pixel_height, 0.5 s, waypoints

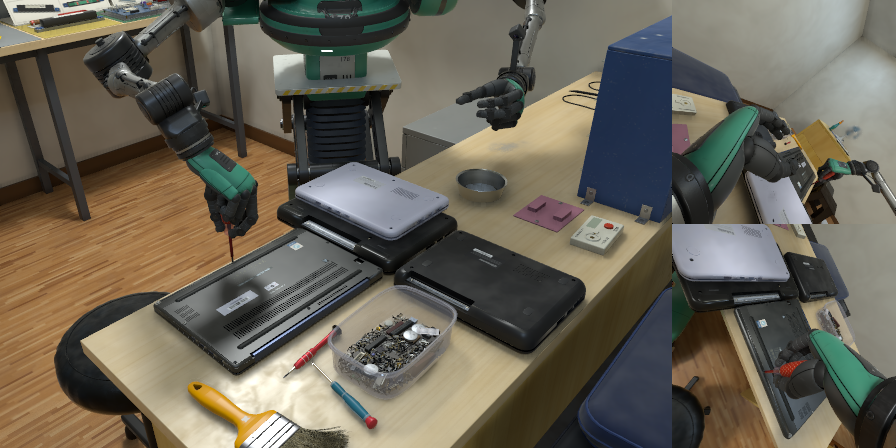R -182 495 829, -17 98 -3, 97 17 -16, 9, tips 15 33 124, 24 59 125, 5 56 125, -10 43 56, -22 42 51. L 239 377 1042, -89 2 -46, -46 3 89, 42, tips 15 -18 124, 23 -75 126, 6 -75 125, -10 -40 66, -21 -39 60. Base. Camera 584, -1 51 86, 100 2 0

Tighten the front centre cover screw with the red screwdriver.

R228228085502583500491t502516495i498490496m501498498r500500500l500500500 L473103207500500500501t500500500i500500500m500500500r500500500l500500500 B500500500
